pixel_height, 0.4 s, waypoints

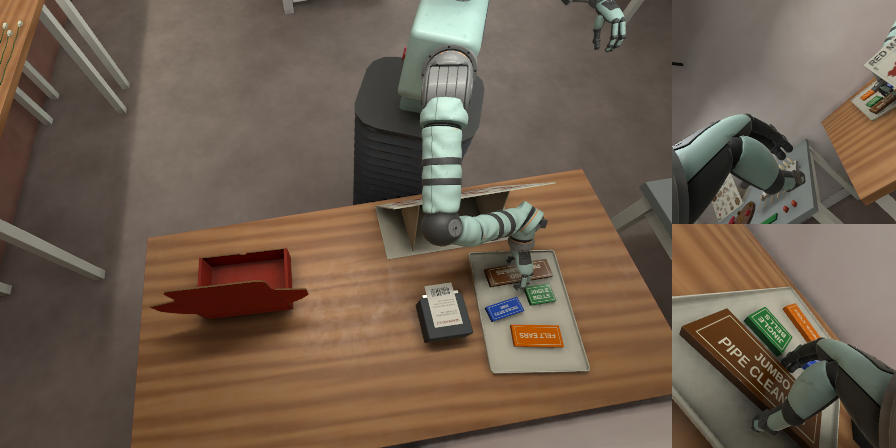R 492 1033 321, -1 100 -1, 15 0 -99, 68, tips 12 -1 104, 18 80 105, 3 79 105. L 729 714 883, 12 87 -48, -27 49 83, 26, tips 13 -20 105, 18 -59 105, 3 -59 106. Base. Camera 1053, -4 90 43, 100 4 0

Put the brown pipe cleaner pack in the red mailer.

R513272016500500500485t500508500i500491500m500494500 L602045339500500500499t500500500i500501500m500500500 B500500500
